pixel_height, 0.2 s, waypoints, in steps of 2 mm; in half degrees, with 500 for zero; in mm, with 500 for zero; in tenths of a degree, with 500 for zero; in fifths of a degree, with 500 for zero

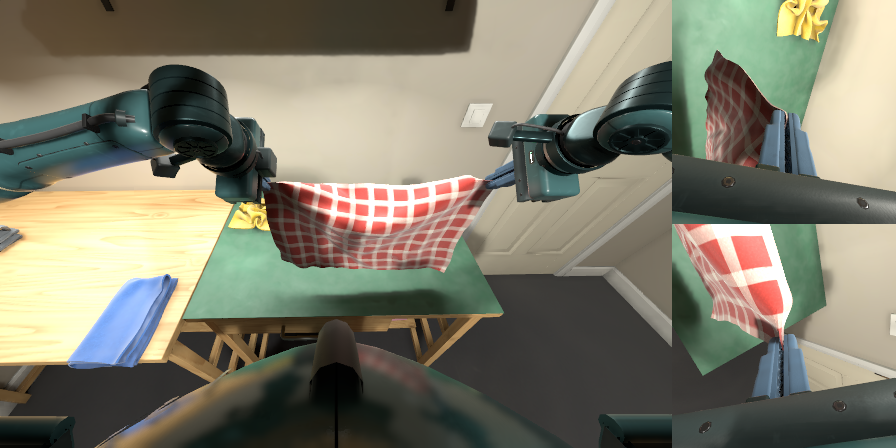R 289 238 347, 0 79 62, 0 -62 79, 2. L -134 243 348, -1 79 61, 1 -61 79, 2. Base. Head 0 45. Camera 1409, 0 71 71, 100 0 0

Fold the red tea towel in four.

R499180586499500500498 L257182583499500500498 B500501500 E504499
